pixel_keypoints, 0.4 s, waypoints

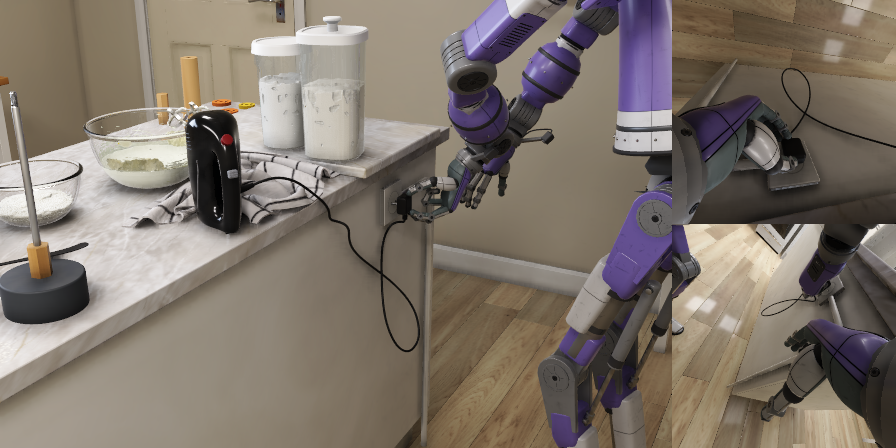R 365 -63 1978, -11 88 47, -71 26 -65, 96, tips 16 -12 123, 21 106 124, 4 106 125, -13 107 122. L 167 -45 1768, -97 21 -14, -14 -90 -40, 32, tips 15 -22 124, 24 -65 125, 6 -71 125, -10 -43 56. Base. Camera 1346, -2 -93 -36

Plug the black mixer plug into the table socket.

R659391500662452499636468501m500501500r500499500 L621449503569455505570477502t501479495i499505499m500512496r500500500 B500500500
